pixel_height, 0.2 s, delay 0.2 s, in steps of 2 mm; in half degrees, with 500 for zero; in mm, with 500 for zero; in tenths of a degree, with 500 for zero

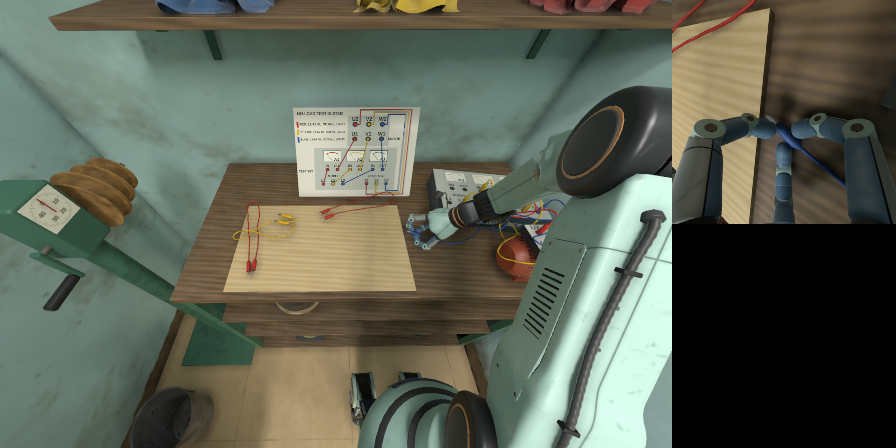R 258 614 427, -50 83 24, 75 56 -35, 20, tips 0 -18 132, 16 9 133, -15 9 132. Base. Camera 1521, 0 80 60, 100 0 0

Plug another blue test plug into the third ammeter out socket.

R412232453500500500489t500505500i495497500m505498500 B500500500
